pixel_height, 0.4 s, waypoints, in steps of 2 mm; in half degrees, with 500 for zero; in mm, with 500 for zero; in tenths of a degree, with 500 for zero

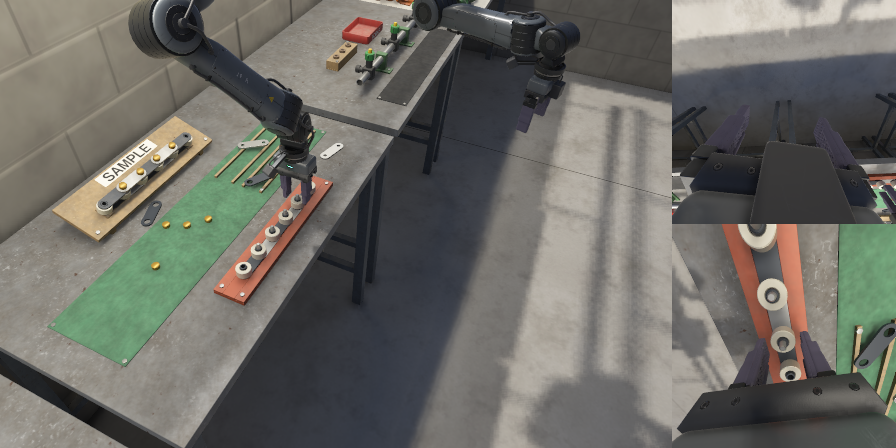R -86 821 923, 0 100 0, -90 0 43, 45. L 522 685 1080, 0 100 0, -65 0 -76, 94. Base. Camera 1726, 1 71 71, 100 -2 0

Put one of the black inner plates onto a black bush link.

R282178463500520500494 L531117521 B500500500
